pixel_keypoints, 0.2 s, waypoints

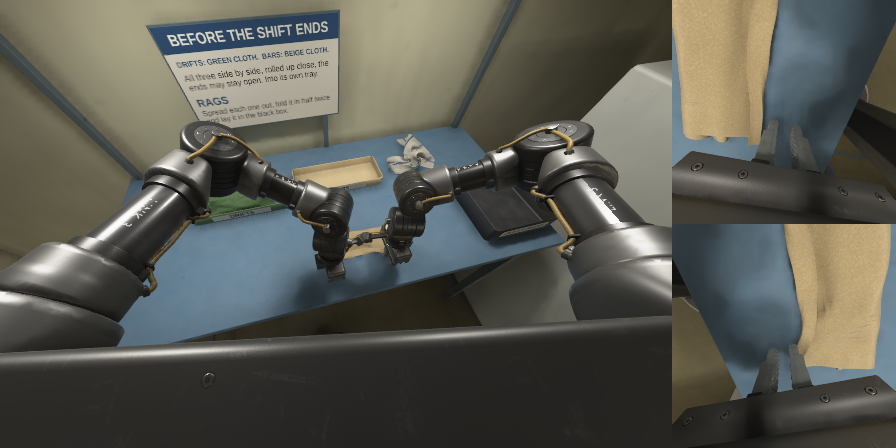R 165 105 711, 0 53 85, -24 -82 51, 16. L -10 145 685, 0 54 84, 24 82 -53, 18. Base. Head -3 57. Camera 671, 0 -54 -84

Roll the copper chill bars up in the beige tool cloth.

R560519485554554487550538487 L495542484497577486494560487 B500500500
